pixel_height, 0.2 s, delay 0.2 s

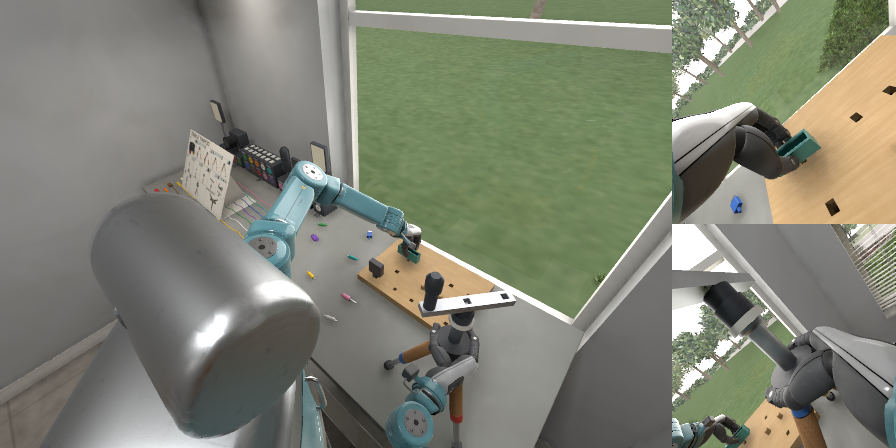R 208 630 369, 9 9 99, 100 3 -9, 35, tips 16 21 123, 24 74 124, 6 67 124. L 206 792 768, 0 100 -1, -71 -1 -70, 15, tips 15 -32 124, 24 -61 126, 6 -62 125. Base. Camera 863, -4 65 76, 100 6 0

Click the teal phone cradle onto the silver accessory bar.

R449328232500500499486t498513498i500491499m500496498 L409245093500500500485t502485495i498508497m500508497 B500500500
